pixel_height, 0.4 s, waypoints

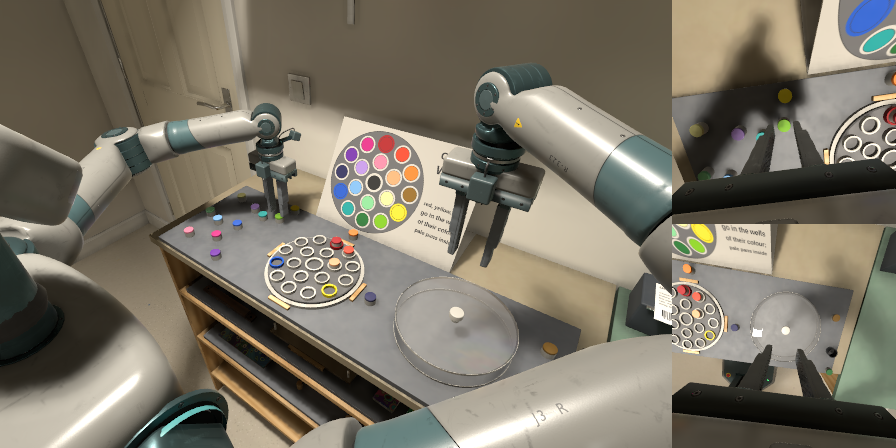R 218 416 467, 0 100 0, 81 0 -58, 44. L -172 605 867, 0 100 0, 81 0 -58, 35. Base. Camera 664, -1 61 80, 100 1 0

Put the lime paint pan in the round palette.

R469250248 L278214038500500500500 B500500500
